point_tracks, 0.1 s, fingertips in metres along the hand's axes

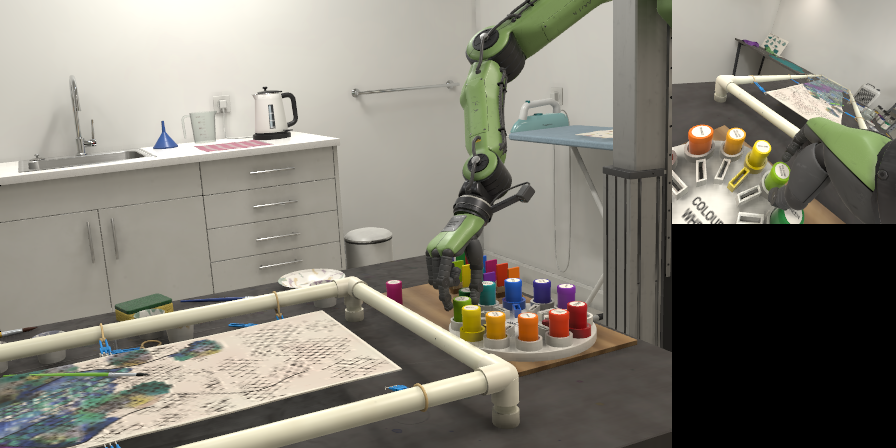R 199 120 1210, 10 100 1, -80 8 -59, 26, tips 15 18 124, 15 75 125, 6 43 74, -10 41 66. Base. Camera 450, -7 -98 -21
0: (452.7, 223.6, 1.209)
1: (470.0, 296.4, 1.223)
2: (449.5, 300.5, 1.196)
3 thumb: (0.015, 0.018, 0.124)
4 index: (0.015, 0.075, 0.125)
5 middle: (0.006, 0.043, 0.074)
6 ring: (-0.010, 0.041, 0.066)
base: (0.000, 0.000, 0.000)

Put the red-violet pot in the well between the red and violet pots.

0: (449.7, 216.3, 1.209)
1: (468.2, 288.8, 1.224)
2: (448.3, 293.2, 1.195)
5 middle: (0.007, 0.043, 0.074)
base: (0.000, 0.000, -0.001)
